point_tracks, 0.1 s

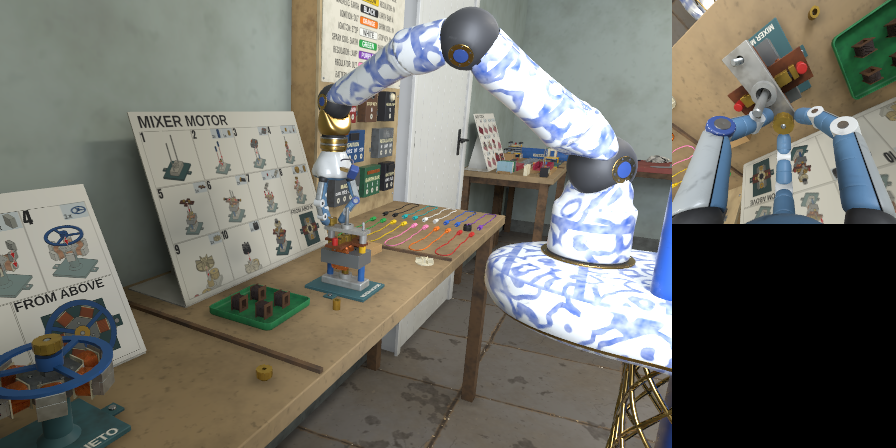R -10 -16 1087, -3 97 26, -100 -4 3, 29, tips 0 -22 147, 20 11 147, -19 11 146. Base. Camera 412, 3 -97 -25
0: (332.1, 162.5, 1.056)
1: (341.3, 216.2, 1.086)
2: (319.7, 215.4, 1.087)
3: (0.000, -0.022, 0.147)
4: (0.020, 0.011, 0.147)
5: (-0.019, 0.011, 0.146)
base: (0.000, 0.000, 0.000)

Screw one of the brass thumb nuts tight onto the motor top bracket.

0: (332.2, 162.5, 1.056)
1: (341.3, 215.9, 1.089)
2: (319.7, 215.7, 1.084)
4: (0.019, 0.011, 0.147)
5: (-0.020, 0.011, 0.146)
